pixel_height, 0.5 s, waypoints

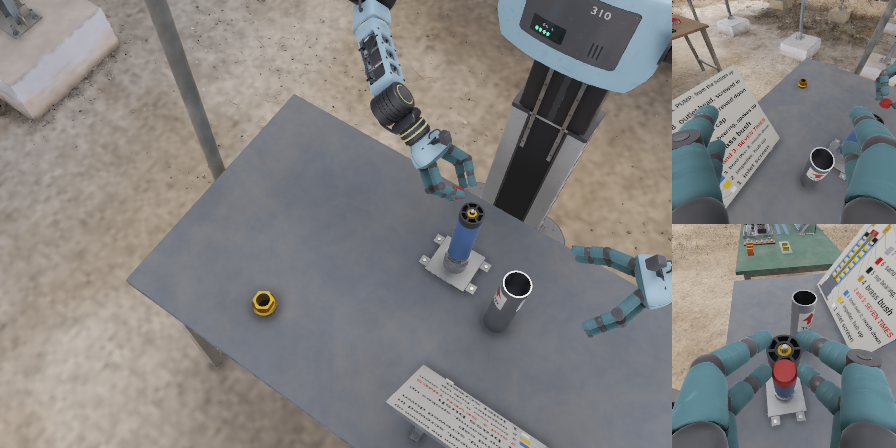R 219 1150 664, 63 50 -60, -69 0 -73, 20, tips 19 -18 131, 19 19 131, -19 20 131, -19 -19 131. L 389 1026 390, -89 45 3, 3 0 100, 112, tips 19 66 131, 19 -66 131, -19 -66 131, -19 66 131. Base. Camera 1477, -3 89 45, 100 3 0

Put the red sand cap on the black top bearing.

R476201319500500500499t500500500i500500500m500498500r500502500 L568294323501504524500r500500500 B499500500
